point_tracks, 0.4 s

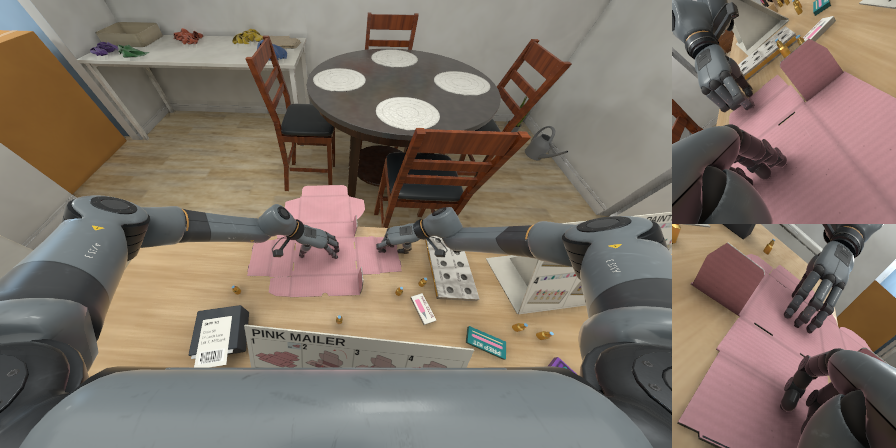R 199 98 813, -9 57 82, -99 -17 1, 25, tips 17 17 108, 26 74 109, 6 44 75, -13 40 67. L -61 106 790, 3 58 82, -100 6 0, 96, tips 17 12 122, 29 -106 123, 6 -107 125, -18 -107 121. Base. Head 0 54. Camera 719, 0 -58 -81
0: (400.8, 232.3, 0.715)
1: (395.8, 251.0, 0.813)
2: (383.6, 248.9, 0.813)
3: (0.017, 0.017, 0.108)
4: (0.026, 0.074, 0.109)
5: (0.006, 0.044, 0.075)
6: (-0.013, 0.040, 0.067)
10: (314.1, 235.0, 0.692)
11: (301.3, 254.2, 0.789)
12: (334.2, 252.1, 0.790)
13: (0.017, 0.012, 0.122)
14: (0.029, -0.106, 0.123)
15: (0.006, -0.107, 0.125)
16: (-0.018, -0.107, 0.121)
base: (0.000, 0.000, 0.000)
head: (0.000, 0.950)

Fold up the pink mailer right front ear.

0: (400.5, 228.3, 0.699)
1: (395.0, 248.1, 0.797)
2: (383.1, 246.0, 0.797)
3: (0.018, 0.020, 0.107)
10: (315.0, 236.9, 0.703)
11: (302.7, 255.7, 0.799)
12: (332.6, 254.1, 0.802)
13: (0.017, 0.008, 0.122)
15: (0.006, -0.107, 0.126)
head: (-0.001, 0.949)
